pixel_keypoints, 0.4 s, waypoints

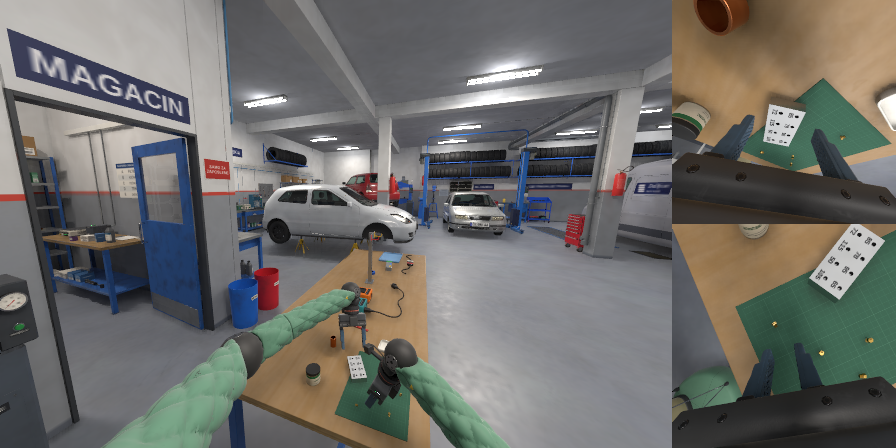R 112 545 701, -32 86 39, 56 -17 81, 28. L 72 499 922, 4 96 -28, 99 -1 10, 76. Camera 1559, 0 -99 -15

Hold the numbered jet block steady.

R519700568516759523520740530 L515632500
